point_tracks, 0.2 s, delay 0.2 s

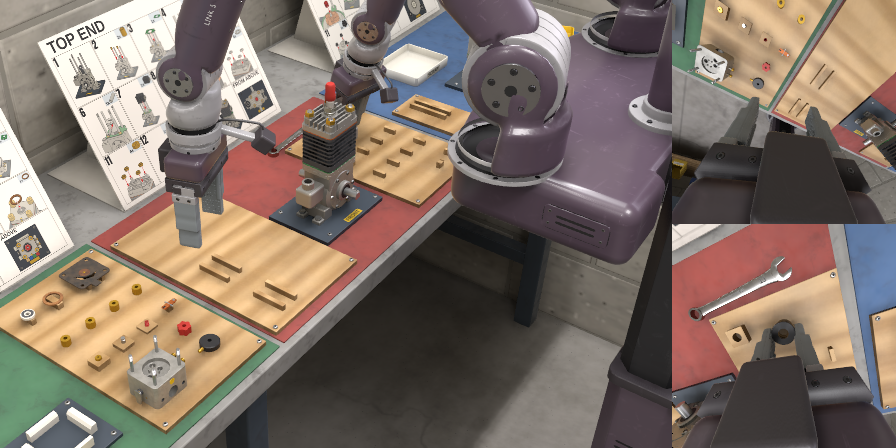R 18 -191 1718, -20 66 72, 71 -41 57, 31. L -179 -4 1239, -2 80 60, 26 -57 78, 68. Base. Camera 1771, 2 -80 -59
0: (359.3, 68.6, 1.631)
1: (335.2, 124.2, 1.703)
2: (354.6, 114.8, 1.732)
10: (194.6, 142.8, 1.168)
11: (212.8, 201.6, 1.274)
12: (188.1, 239.0, 1.205)
base: (0.000, 0.000, 0.000)

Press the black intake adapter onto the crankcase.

0: (371.8, 58.6, 1.578)
1: (349.5, 114.1, 1.657)
2: (365.8, 107.9, 1.676)
10: (194.7, 142.9, 1.168)
11: (212.9, 201.6, 1.273)
12: (188.2, 239.1, 1.205)
